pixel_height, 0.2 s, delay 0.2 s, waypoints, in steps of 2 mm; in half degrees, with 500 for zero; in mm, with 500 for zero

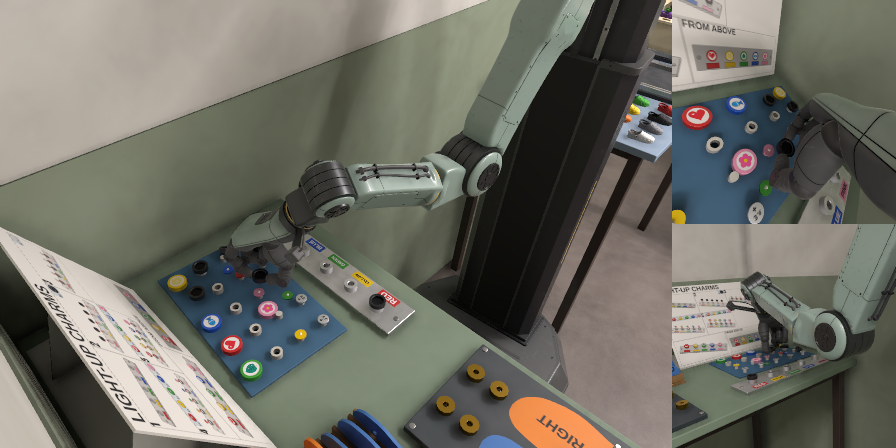R -128 682 638, -1 100 0, -92 -1 38, 12, tips 22 34 128, 23 78 131, 8 52 81, -13 50 71. Camera 1535, 1 65 76, 100 -1 0

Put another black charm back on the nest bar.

R316278426500495499498t500500500i501498500m500500501r500500500
